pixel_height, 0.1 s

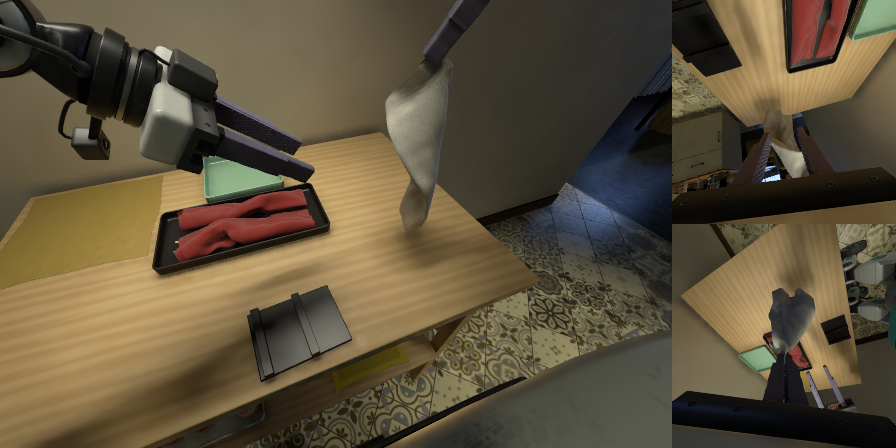R 130 82 395, -47 87 11, -23 0 -97, 3. L -54 187 308, 70 62 37, -36 -15 92, 48. Base. Head -20 46. Camera 434, 0 72 70, 100 0 0

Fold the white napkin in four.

R436049352500486500498 L295157247 B500500500
